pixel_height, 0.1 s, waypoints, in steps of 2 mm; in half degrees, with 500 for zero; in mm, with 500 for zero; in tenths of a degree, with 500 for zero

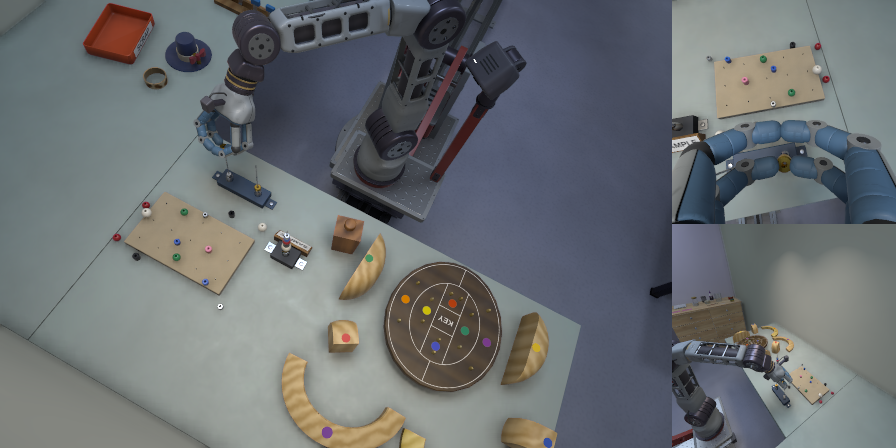R -154 812 522, -33 83 -45, -80 0 60, 0, tips 18 -8 130, 18 5 130, -18 13 130, -18 -13 131. Base. Camera 1781, 11 91 41, 99 -12 0

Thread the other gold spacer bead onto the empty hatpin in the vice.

R218157469500500500500t500501499i500496499m500496498r500504498 B500500500
